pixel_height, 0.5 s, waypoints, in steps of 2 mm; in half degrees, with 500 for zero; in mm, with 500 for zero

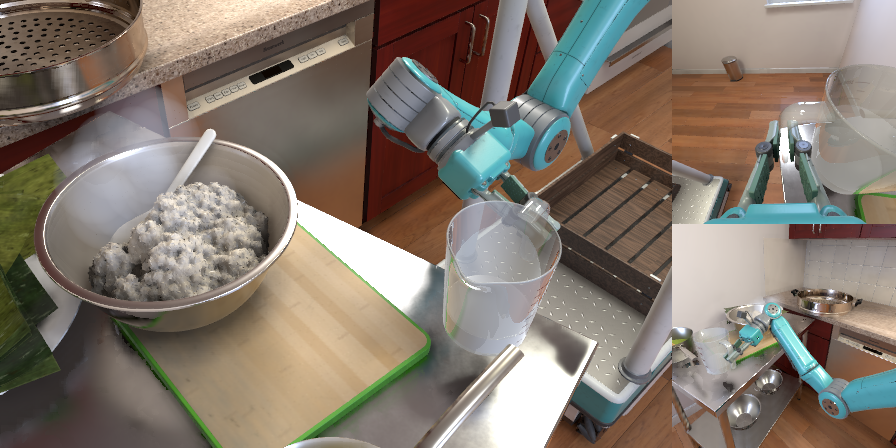R 251 551 597, 68 40 -61, -67 1 -74, 9. Camera 1580, 1 68 74, 100 -2 0

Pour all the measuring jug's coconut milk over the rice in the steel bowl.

R539228515499500501491
